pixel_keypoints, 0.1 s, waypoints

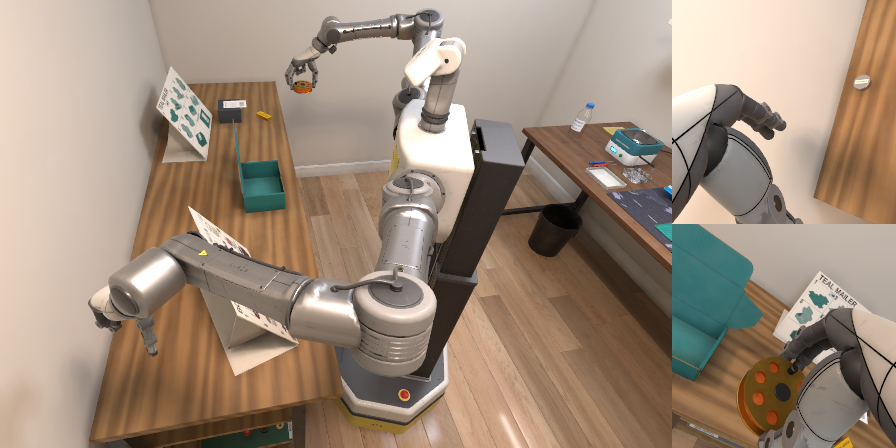R -132 -551 1515, -6 72 69, -99 5 -14, 68, tips 12 9 134, 26 93 136, 7 93 135, -11 46 60. L -378 197 709, -13 79 59, 85 39 -34, 104, tips 9 10 133, 26 -113 135, 7 -112 135, -11 -43 72. Base. Camera 1022, 6 -72 -69

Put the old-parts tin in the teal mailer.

R466246499475292499457292500t501524498i499488500m500489499r500499502 L284589499320681500276632499t500500500i500500500m500500500r500500500 B498488441
